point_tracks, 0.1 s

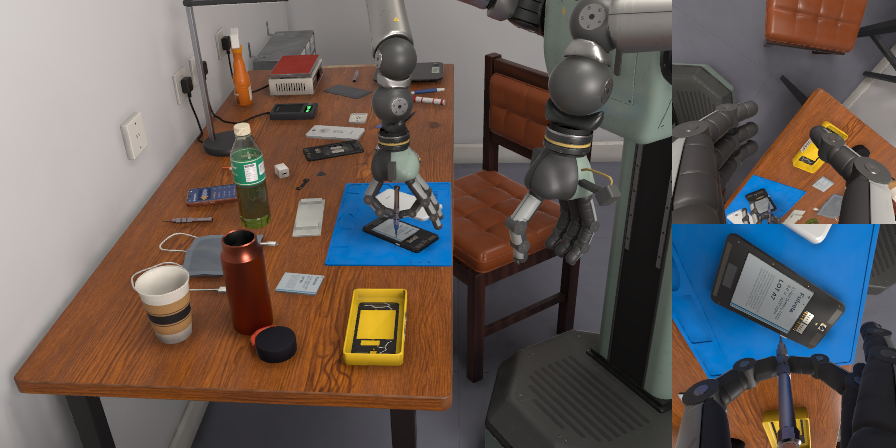R 121 -12 1427, 7 91 41, 98 1 -20, 5, tips 0 -13 129, 23 81 144, 0 10 131, -23 81 144. L 289 35 1012, -8 90 42, -91 10 -40, 52, tips 0 36 145, 23 -34 146, 0 -34 146, -23 -34 146. Base. Camera 770, -8 -87 -49
0: (393.8, 159.3, 1.378)
1: (389.8, 216.7, 1.430)
2: (402.4, 216.8, 1.425)
3: (0.000, -0.013, 0.129)
4: (0.023, 0.081, 0.144)
5: (0.000, 0.010, 0.131)
6: (-0.023, 0.081, 0.144)
10: (559.9, 167.5, 0.961)
11: (520.5, 250.8, 0.998)
12: (561.8, 244.7, 1.027)
13: (0.000, 0.036, 0.145)
14: (0.023, -0.034, 0.146)
15: (0.000, -0.034, 0.146)
16: (-0.023, -0.034, 0.146)
base: (0.000, 0.000, 0.000)

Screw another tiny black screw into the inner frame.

0: (391.2, 158.8, 1.380)
1: (391.3, 217.0, 1.427)
2: (400.7, 214.7, 1.432)
3: (0.000, 0.008, 0.114)
4: (0.023, 0.082, 0.144)
5: (0.000, -0.024, 0.098)
6: (-0.023, 0.082, 0.144)
10: (559.9, 167.4, 0.961)
11: (520.5, 250.6, 0.998)
12: (561.7, 244.6, 1.027)
15: (0.000, -0.034, 0.147)
16: (-0.023, -0.034, 0.147)
